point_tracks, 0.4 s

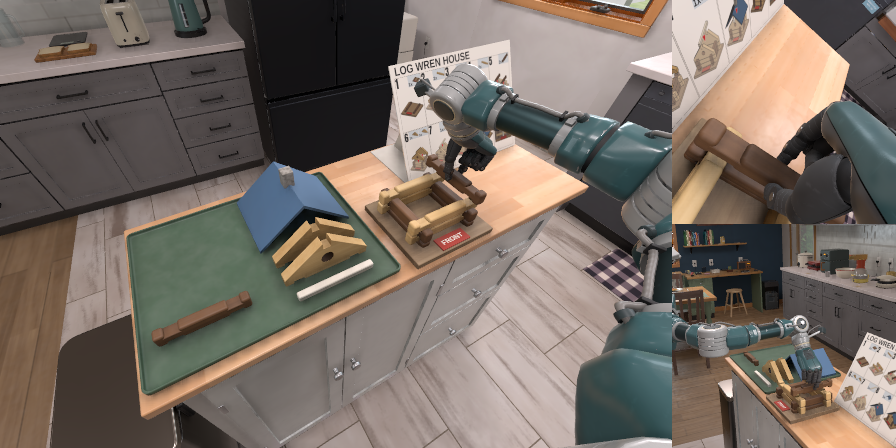R 270 -114 692, -9 72 69, 87 -28 40, 8, tips 16 31 124, 16 63 125, 6 45 62, -10 43 56, -22 42 51. Base. Head -18 46. Camera 1451, 0 -69 -73
0: (475.3, 122.9, 0.609)
1: (449.4, 174.1, 0.687)
2: (458.1, 171.4, 0.698)
3: (0.016, 0.031, 0.124)
4: (0.016, 0.063, 0.125)
5: (0.006, 0.045, 0.062)
6: (-0.010, 0.043, 0.056)
7: (-0.022, 0.042, 0.051)
base: (0.000, 0.000, 0.000)
head: (-0.314, 0.809)

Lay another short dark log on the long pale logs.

0: (470.0, 131.3, 0.623)
1: (447.7, 180.4, 0.702)
2: (453.9, 178.3, 0.710)
3: (0.016, 0.044, 0.120)
4: (0.017, 0.051, 0.122)
6: (-0.010, 0.042, 0.056)
head: (-0.315, 0.809)
